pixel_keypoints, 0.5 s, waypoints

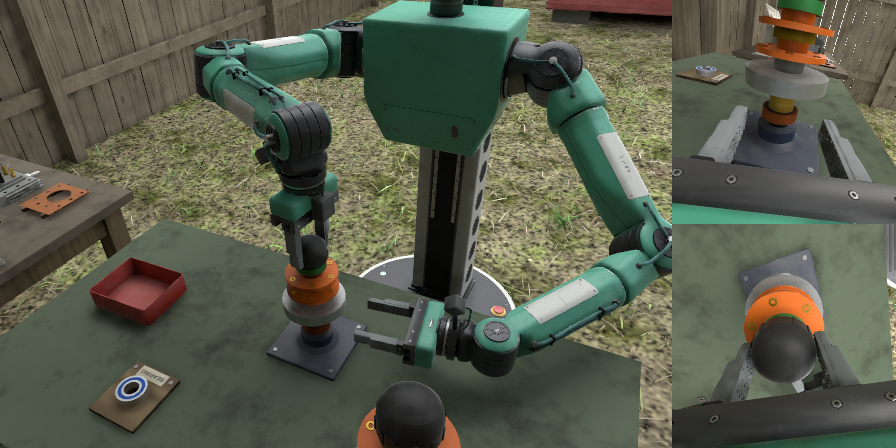R -43 42 823, 4 82 57, 58 -48 66, 57. L 55 165 868, -94 -15 30, 33 -55 77, 70. Base. Camera 715, -4 -82 -57

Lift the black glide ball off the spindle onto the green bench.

R467442502481554502465520501 L601664500538615500523670500 B500500500
